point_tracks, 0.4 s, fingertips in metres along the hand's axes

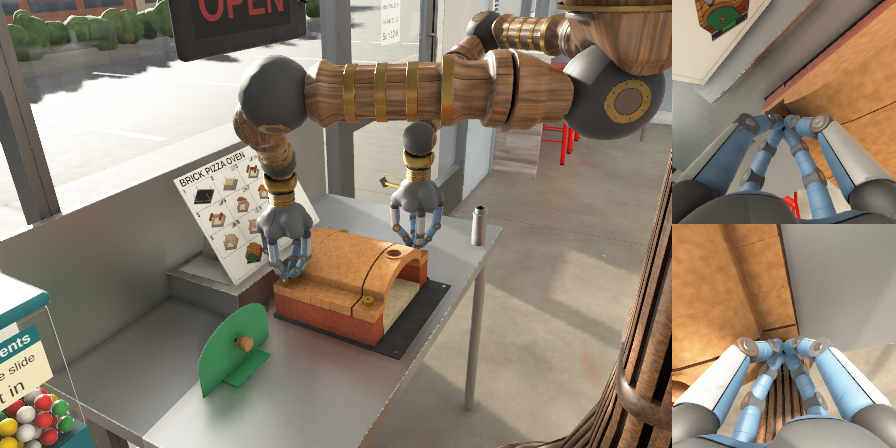R 212 47 1398, 4 90 43, 100 -5 2, 6, tips 0 -13 180, 13 0 179, 0 13 179, -12 0 179. L -117 112 1290, 4 90 43, 43 -41 81, 7, tips 0 13 179, 13 0 179, 1 -13 179, -13 -1 179. Base. Camera 787, -4 -90 -43
0: (416.1, 199.1, 1.346)
1: (409.8, 241.0, 1.398)
2: (419.7, 240.5, 1.398)
3 thumb: (0.000, -0.013, 0.180)
4 index: (0.013, 0.000, 0.179)
5 middle: (0.000, 0.013, 0.179)
6 ring: (-0.012, 0.000, 0.179)
10: (283.4, 224.9, 1.238)
11: (290.1, 266.4, 1.300)
12: (284.6, 271.6, 1.279)
13 thumb: (0.000, 0.013, 0.179)
14 index: (0.013, 0.000, 0.179)
15 middle: (0.001, -0.013, 0.179)
16 ring: (-0.013, -0.001, 0.179)
base: (0.000, 0.000, 0.000)

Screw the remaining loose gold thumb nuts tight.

0: (415.8, 200.1, 1.348)
1: (409.8, 241.7, 1.401)
2: (419.1, 241.7, 1.399)
3 thumb: (0.000, -0.012, 0.178)
4 index: (0.012, 0.000, 0.178)
5 middle: (0.000, 0.012, 0.179)
10: (283.3, 226.7, 1.240)
11: (290.2, 268.4, 1.301)
12: (284.4, 273.0, 1.282)
13 thumb: (0.000, 0.012, 0.179)
14 index: (0.013, 0.001, 0.179)
15 middle: (0.000, -0.012, 0.179)
16 ring: (-0.013, 0.000, 0.179)
